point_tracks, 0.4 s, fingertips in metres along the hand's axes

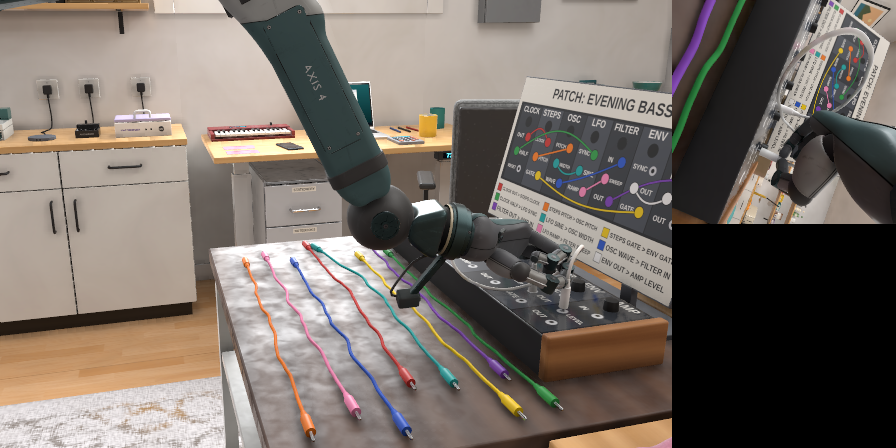R 274 68 770, 78 49 -38, 57 -33 75, 0, tips 16 36 106, 19 53 108, 7 43 70. Camera 1188, -1 -96 -28
0: (481.6, 230.2, 0.815)
1: (569.1, 285.1, 0.762)
2: (574.4, 278.2, 0.777)
3 thumb: (0.016, 0.036, 0.106)
4 index: (0.019, 0.053, 0.108)
5 middle: (0.007, 0.043, 0.070)

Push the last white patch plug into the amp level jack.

0: (480.9, 242.6, 0.820)
1: (567.6, 298.3, 0.767)
2: (572.9, 291.2, 0.782)
3 thumb: (0.018, 0.046, 0.101)
4 index: (0.021, 0.044, 0.103)
5 middle: (0.007, 0.043, 0.069)
